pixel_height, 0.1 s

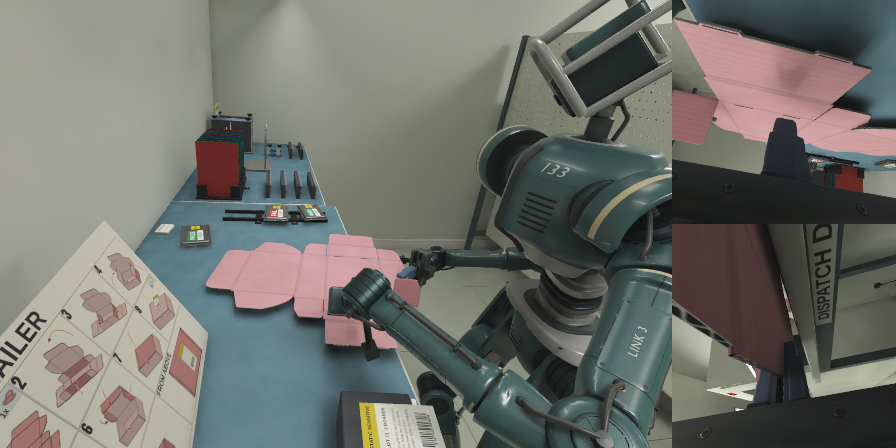R 234 521 833, -69 -4 -72, 0 100 -5, 3. L 78 455 589, 1 70 71, -100 1 0, 0. Base. Camera 532, 4 41 91, 100 -9 0

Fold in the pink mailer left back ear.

R401275016495500500497 L325314065500500500500 B500500500
